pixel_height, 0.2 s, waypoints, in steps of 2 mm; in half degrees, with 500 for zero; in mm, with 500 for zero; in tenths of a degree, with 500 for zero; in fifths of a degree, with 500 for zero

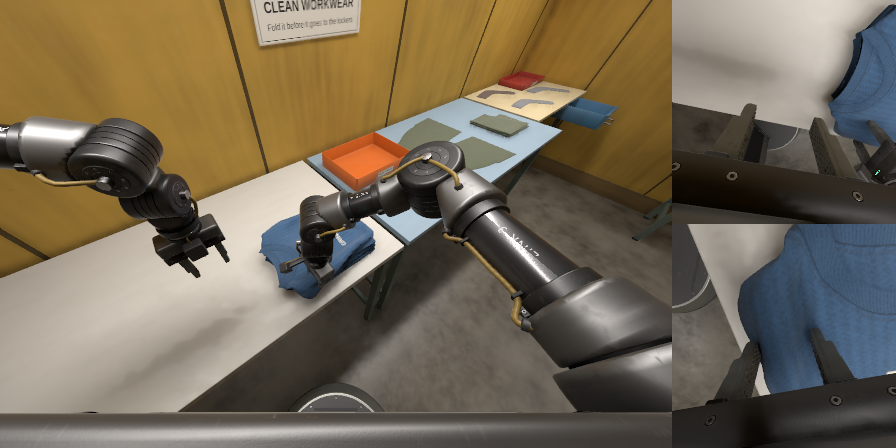R -63 630 347, -8 99 11, -60 -14 79, 53. L -294 453 281, 0 100 0, 79 0 61, 57. Base. Head 0 48. Camera 1505, 0 74 67, 100 0 0

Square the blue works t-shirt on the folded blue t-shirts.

R315275436497499498494 L210263526 B500500500
